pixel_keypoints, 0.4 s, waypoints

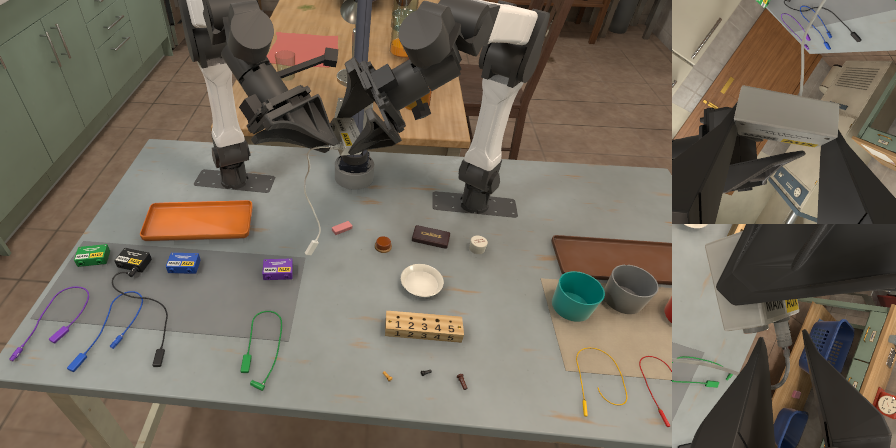R -13 -130 756, 55 83 8, 48 -24 -85, 27. L 21 -146 780, -84 44 31, 33 88 -35, 59. Camera 755, 0 -73 -69

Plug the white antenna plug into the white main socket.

R451285501486390502500374503 L577309500519391502505341498
